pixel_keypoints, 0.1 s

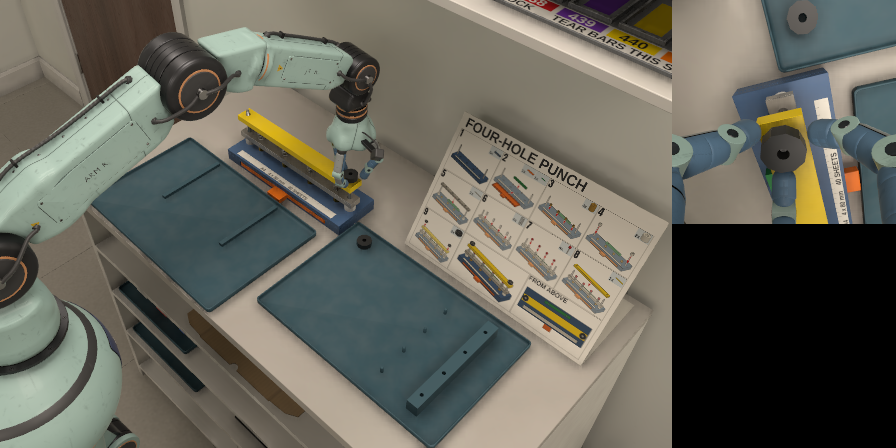R 29 -103 1464, 0 69 72, -100 2 -2, 37, tips 0 -26 146, 23 14 146, -22 13 147. Base. Camera 1125, 0 -69 -73

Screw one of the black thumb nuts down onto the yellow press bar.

R514354500525419504501428496t500501500i499500500m500500500
